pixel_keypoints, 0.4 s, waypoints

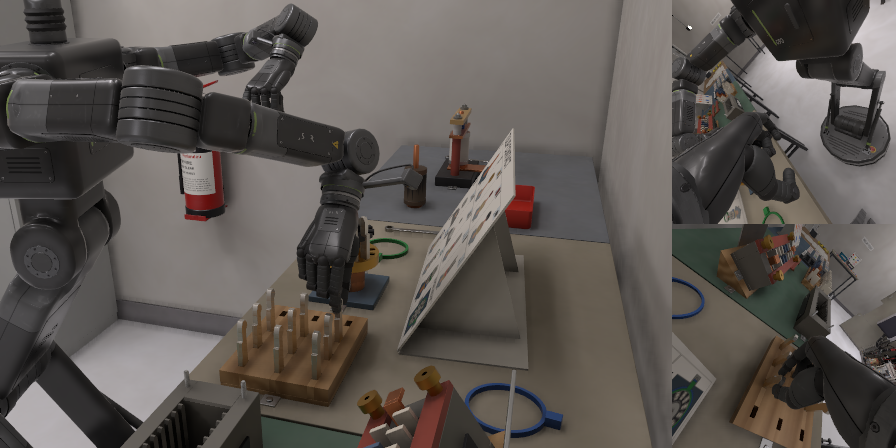R 5 113 937, 2 93 36, -32 34 -88, 6, tips 15 31 125, 16 60 126, 6 44 74, -10 41 66, -21 40 59. L -151 -205 1329, 1 94 35, 55 -30 78, 30, tips 16 -16 107, 16 -78 108, 6 -43 74, -10 -40 66, -21 -39 59. Base. Camera 1430, -1 -93 -36

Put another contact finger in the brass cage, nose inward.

R501494498504603495500611501t502519494i503483494m500500495r500500495l501500496 L424265500436350502419356498t500500500i500500500m500500499r500500500l500500500 B500500500
